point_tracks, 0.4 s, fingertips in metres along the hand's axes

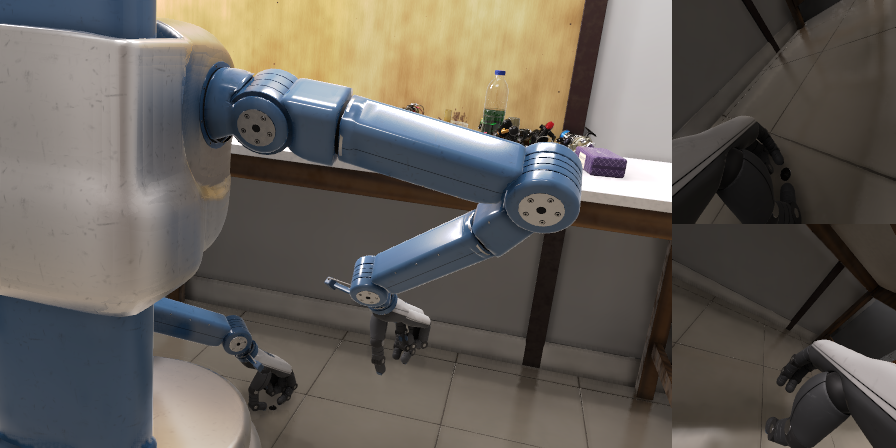R 129 316 1541, -3 95 32, 65 -22 72, 55, tips 22 28 177, 33 105 178, 9 104 178, -14 57 94, -30 55 85. L -185 521 1886, -9 96 27, -76 11 -64, 20, tips 24 -37 155, 24 -95 157, 9 -62 106, -14 -57 94, -30 -55 85. Camera 1040, 8 -96 -28
0: (393.6, 312.3, 1.502)
1: (380.6, 364.9, 1.514)
2: (399.8, 352.9, 1.568)
3 thumb: (0.022, 0.028, 0.177)
4 index: (0.033, 0.105, 0.178)
5 middle: (0.009, 0.104, 0.178)
6 ring: (-0.014, 0.057, 0.094)
7 little: (-0.030, 0.055, 0.085)
10: (273.0, 368.1, 1.853)
11: (264.4, 408.0, 1.873)
12: (275.9, 404.0, 1.898)
13 thumb: (0.024, -0.037, 0.155)
14 index: (0.024, -0.095, 0.157)
15 middle: (0.009, -0.062, 0.106)
16 ring: (-0.014, -0.057, 0.094)
17 little: (-0.030, -0.055, 0.085)

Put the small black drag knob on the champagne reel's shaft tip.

0: (393.6, 312.3, 1.503)
1: (380.5, 364.9, 1.514)
2: (399.8, 352.9, 1.569)
4 index: (0.033, 0.104, 0.178)
10: (273.3, 369.6, 1.860)
11: (264.8, 409.4, 1.879)
12: (276.2, 405.4, 1.905)
13 thumb: (0.023, -0.037, 0.155)
16 ring: (-0.015, -0.057, 0.094)
